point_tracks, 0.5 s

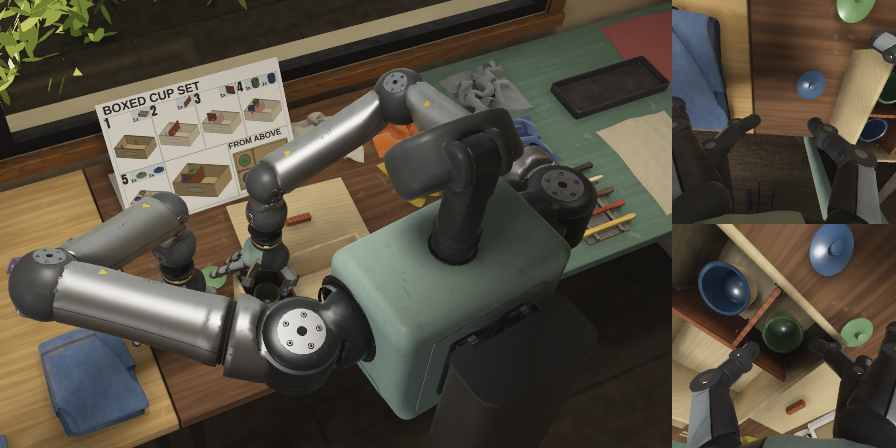R -143 123 1752, -7 63 78, -95 -27 14, 57, tips 0 -38 145, 23 105 127, 0 37 147, -23 92 138. L -289 178 1641, -5 61 79, 90 -31 30, 55, tips 0 37 145, 23 -103 129, 0 -35 146, -23 -102 129. Base. Camera 1554, 5 -62 -78
0: (265.4, 247.6, 1.659)
1: (283.0, 288.3, 1.746)
2: (247.6, 277.6, 1.757)
3: (0.000, -0.038, 0.145)
4: (0.023, 0.105, 0.127)
5: (0.000, 0.037, 0.147)
6: (-0.023, 0.092, 0.138)
10: (178.9, 280.9, 1.546)
11: (203.2, 309.1, 1.652)
12: (166.1, 322.6, 1.629)
13: (0.000, 0.037, 0.145)
14: (0.023, -0.103, 0.129)
15: (0.000, -0.035, 0.146)
16: (-0.023, -0.102, 0.129)
base: (0.000, 0.000, 0.000)

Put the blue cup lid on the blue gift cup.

0: (286.6, 223.2, 1.630)
1: (304.0, 264.1, 1.720)
2: (267.3, 256.3, 1.726)
4: (0.023, 0.103, 0.129)
6: (-0.023, 0.101, 0.130)
10: (179.1, 280.8, 1.546)
11: (203.4, 309.1, 1.652)
12: (166.1, 322.6, 1.629)
13: (0.000, 0.038, 0.145)
15: (0.000, -0.036, 0.147)
